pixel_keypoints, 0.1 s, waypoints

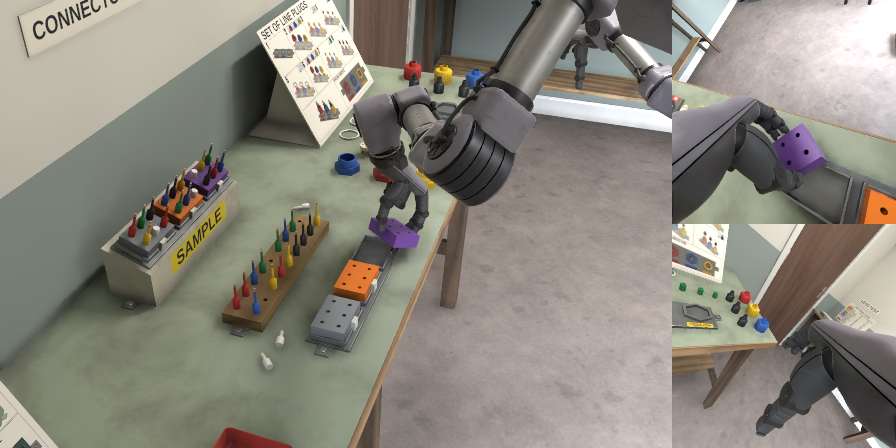R 557 -371 1695, -10 69 72, -33 -70 63, 96, tips 15 -12 123, 26 105 124, 5 106 125, -16 106 122, -40 102 103. L 114 5 1309, -24 91 33, -82 -1 -58, 57, tips 15 -11 124, 24 -83 125, 5 -83 125, -12 -42 56, -28 -40 51. Base. Camera 786, 0 -83 -56

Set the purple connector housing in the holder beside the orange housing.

R744205500740291500714251500 L564411469534497493566503468t503467494i499518498m500517497r500500500l500500500 B500500500
